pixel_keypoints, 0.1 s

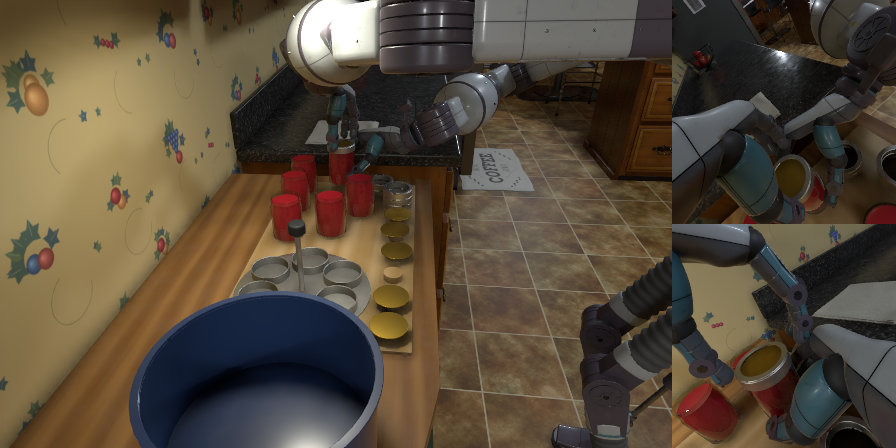R 20 -136 1205, -69 72 0, -44 -43 79, 58, tips 21 18 153, 29 97 154, 5 97 155. L 13 -211 1168, 5 88 48, -37 46 -81, 78, tips 21 -9 153, 34 -107 155, 9 -108 155. Base. Camera 551, -4 -87 -50

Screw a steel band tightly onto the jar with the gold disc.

R540365500513424505502411495t503531494i500480497m501487497 L502295498503379500505359500t500500500i500499500m500501500 B500500500
